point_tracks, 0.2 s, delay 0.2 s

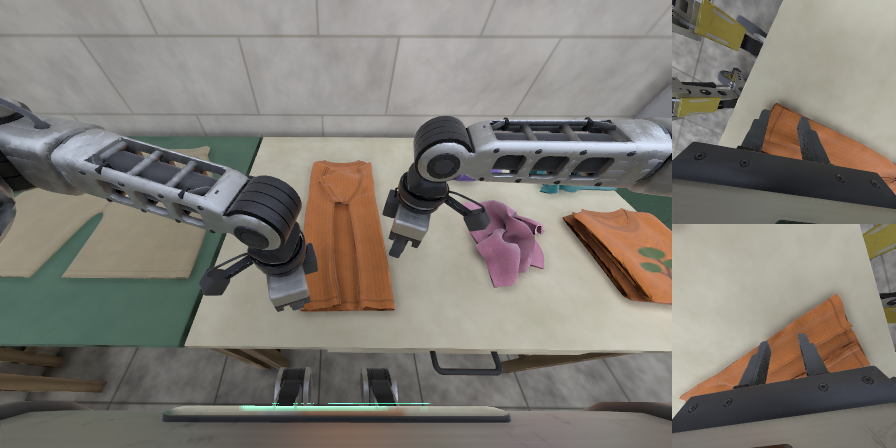R 123 35 441, -3 60 80, -37 73 -57, 40. L -74 118 397, 0 62 78, -30 -75 59, 40. Base. Head 0 52. Camera 1241, 0 -62 -79
0: (416.7, 198.6, 0.345)
1: (400.5, 229.3, 0.458)
2: (393.9, 252.9, 0.424)
10: (280.8, 255.3, 0.303)
11: (290.4, 274.7, 0.415)
12: (296.8, 305.9, 0.380)
base: (0.000, 0.000, 0.000)
head: (0.001, 0.907)

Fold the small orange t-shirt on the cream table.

0: (421.5, 230.1, 0.322)
1: (400.7, 254.4, 0.435)
2: (402.8, 283.5, 0.398)
10: (282.4, 257.2, 0.309)
11: (294.6, 275.3, 0.422)
12: (294.2, 307.4, 0.385)
